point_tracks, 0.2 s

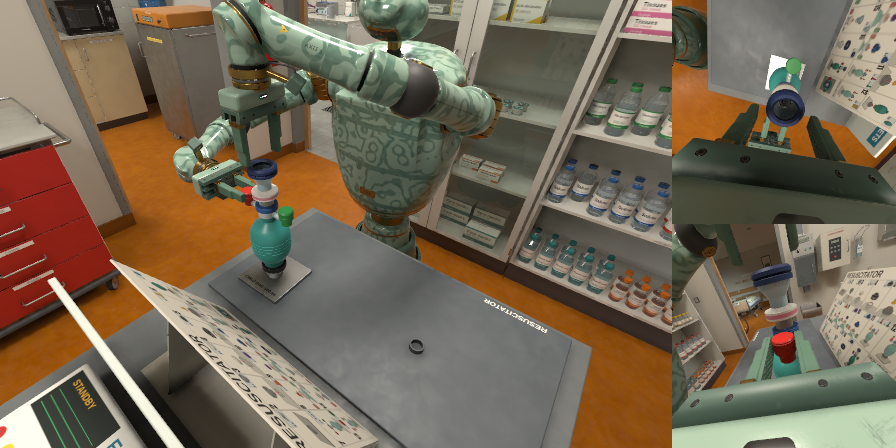R -194 -69 735, 79 38 -48, -61 48 -63, 29. L -142 -137 636, -2 80 60, -59 48 -65, 68. Base. Camera 625, 2 -79 -61
0: (212.7, 174.7, 0.793)
1: (255.0, 187.1, 0.751)
2: (237.4, 196.5, 0.719)
10: (251.3, 84.4, 0.563)
11: (242.0, 159.1, 0.607)
12: (276.2, 143.1, 0.664)
base: (0.000, 0.000, 0.000)

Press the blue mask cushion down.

0: (212.8, 174.8, 0.793)
1: (254.6, 187.6, 0.750)
2: (238.0, 196.5, 0.720)
10: (250.9, 85.1, 0.564)
11: (241.4, 159.6, 0.608)
12: (275.6, 143.7, 0.665)
